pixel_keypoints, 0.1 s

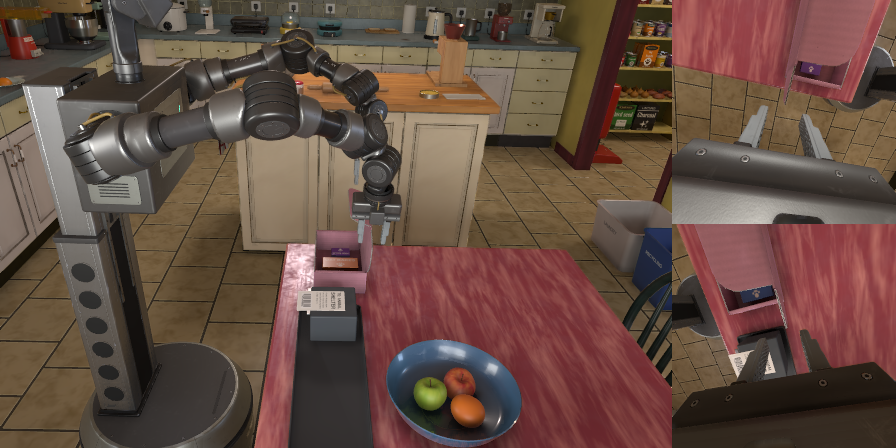R 87 34 1232, -6 77 64, 100 6 3, 44. L 90 -131 1531, -6 95 31, -100 -6 -2, 44. Base. Camera 832, 3 -88 -48

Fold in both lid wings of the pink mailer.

R542470509528527509545528509 L533384503521442503536443503 B500500500
